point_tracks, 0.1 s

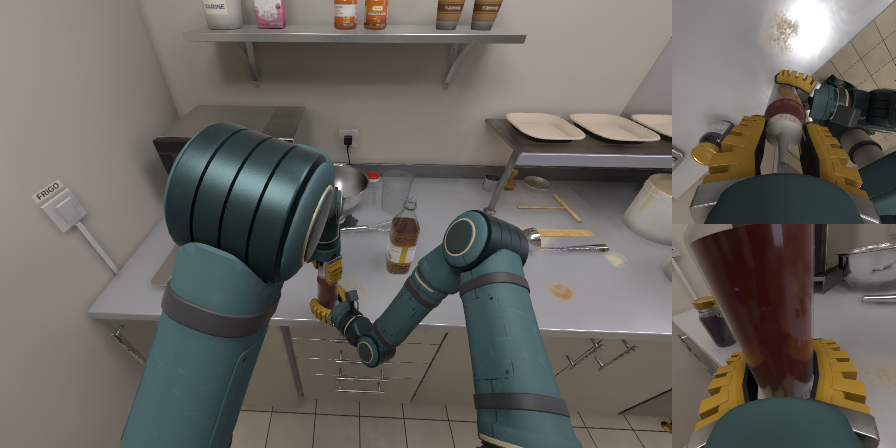R -27 204 760, -60 -38 70, 79 -40 47, 51. L -24 109 667, 0 76 65, 57 54 -62, 34. Camera 714, 0 -76 -65
0: (353.4, 325.0, 0.676)
1: (314.4, 304.1, 0.743)
2: (335.2, 290.5, 0.776)
10: (323.5, 231.7, 0.589)
11: (331.3, 275.5, 0.650)
12: (319.1, 261.1, 0.684)

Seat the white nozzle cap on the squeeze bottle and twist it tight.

0: (352.8, 325.0, 0.675)
1: (315.5, 303.2, 0.746)
2: (333.3, 291.5, 0.774)
10: (324.1, 233.5, 0.589)
11: (330.3, 275.6, 0.654)
12: (320.8, 264.3, 0.680)
